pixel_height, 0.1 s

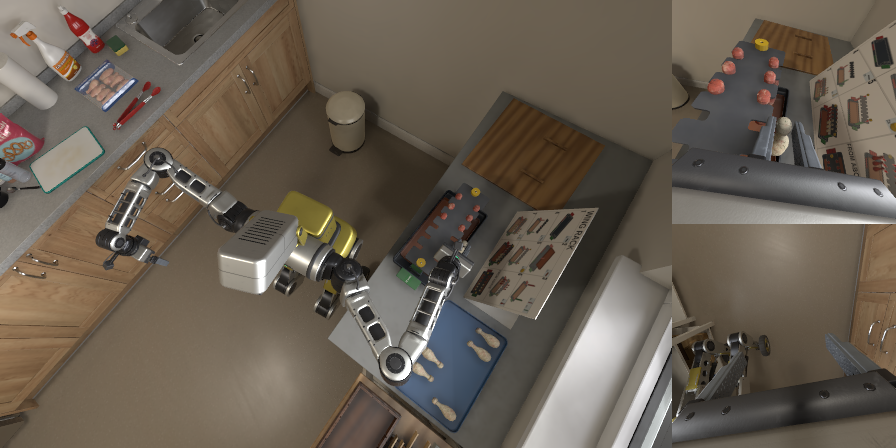R -781 1103 276, 0 100 0, -88 0 48, 110. L 337 1112 289, 54 56 64, 76 1 -65, 24. Base. Camera 1281, -9 94 32, 100 9 0

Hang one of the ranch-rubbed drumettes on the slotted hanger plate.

R152255178 L458242168499500500476 B500500500
